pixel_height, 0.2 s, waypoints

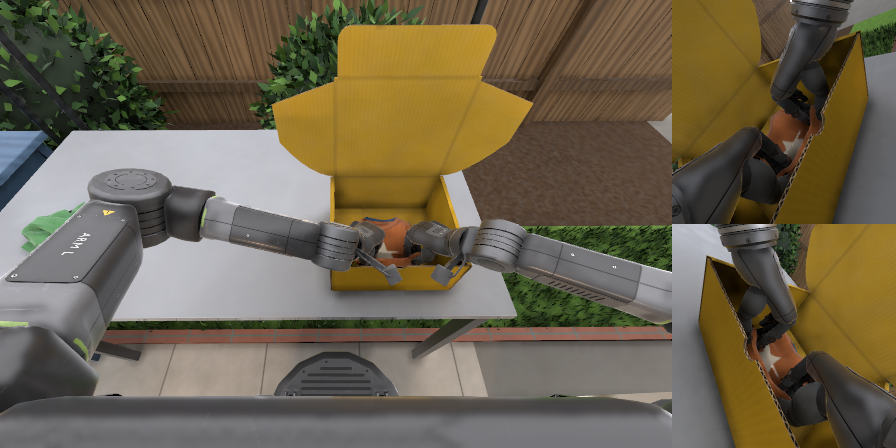R 183 573 298, -5 100 1, -58 -4 82, 3, tips 17 37 125, 20 56 127, 4 53 126, -13 52 122, -29 54 110. L 78 573 297, 4 100 0, -57 3 -82, 4, tips 17 -36 124, 21 -56 127, 4 -53 127, -13 -52 122, -29 -54 110. Base. Head 0 54. Camera 630, 0 82 57, 100 0 0

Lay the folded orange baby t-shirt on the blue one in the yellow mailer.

R413257057493498498523t498487499i501513498m500513500r500516500l501516499 L367257057494502501523t498512500i500486499m499487499r500484500l501486499 B500500500 E500499
